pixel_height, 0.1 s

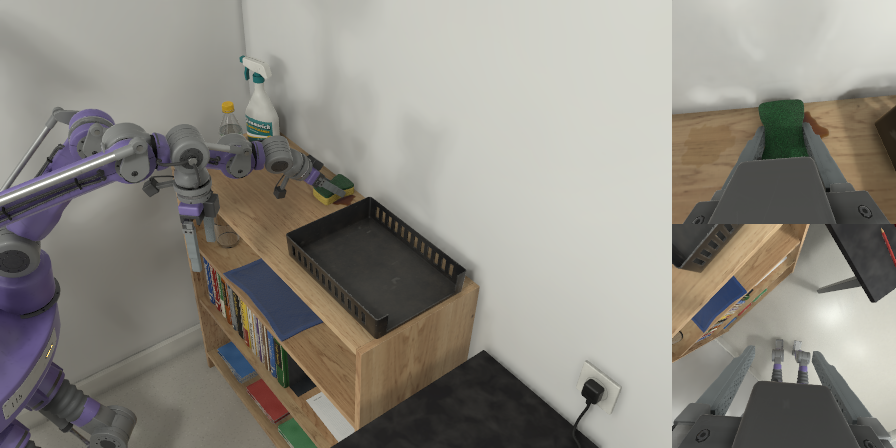R -268 892 1039, 0 100 0, -16 0 -99, 80. L -11 1057 1486, 57 71 42, 59 0 -81, 49. Camera 1351, 0 62 78, 100 1 0

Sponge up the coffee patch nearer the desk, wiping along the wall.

R203250459 L338191293500500500497
